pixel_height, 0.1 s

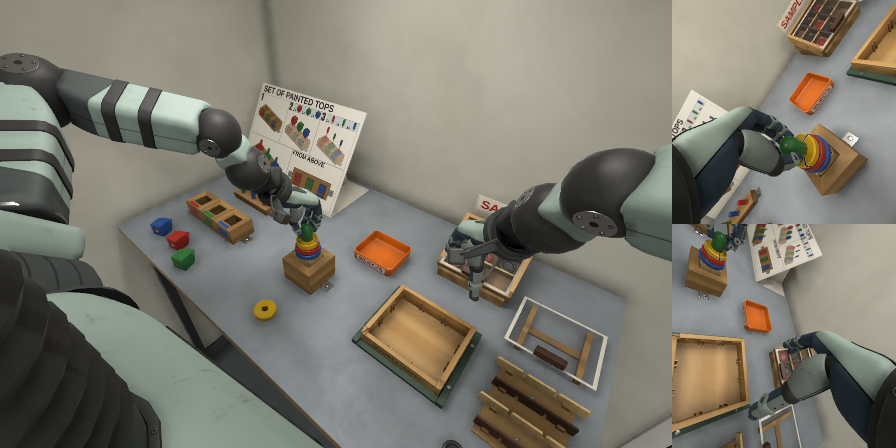R 200 375 347, 0 100 -1, -3 1 100, 81, tips 13 -11 103, 20 89 104, 5 90 105, -8 34 56. L -61 435 512, 0 100 0, -74 0 -68, 18, tips 13 -24 104, 18 -55 105, 3 -54 105, -10 -50 102. Base. Camera 577, 0 63 77, 100 0 0

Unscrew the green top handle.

R462268202t500500500i500500500m500500500r500500500 L306229141500455500485t504482494i499512496m500505498r500499500 B500500500
